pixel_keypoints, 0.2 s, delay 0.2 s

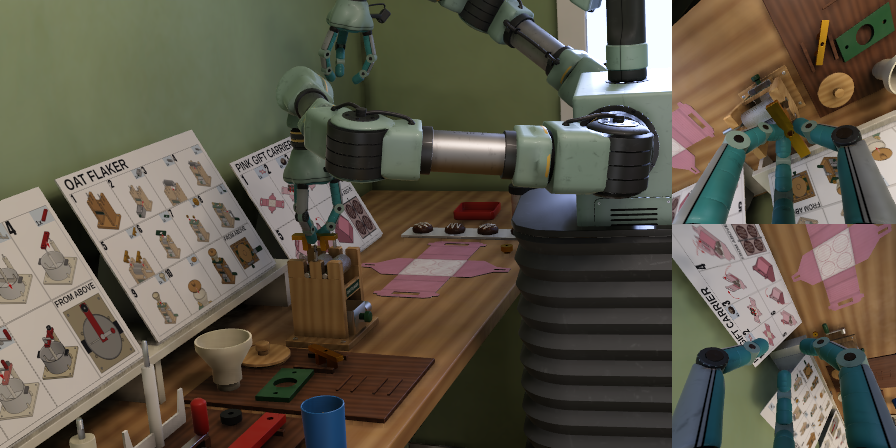R 14 -299 2164, -13 93 33, 19 35 -92, 42, tips 0 -29 147, 25 15 147, -25 15 147. L -33 15 1861, 8 97 23, -38 24 -89, 8, tips 0 20 146, 5 -5 145, -7 -5 144. Base. Camera 670, -9 -97 -25

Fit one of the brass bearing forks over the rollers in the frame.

R514185500503270499509279502t500500500i500500500m500500500 L479415506478520503483517500t500489495i492509494m507505495 B500500500
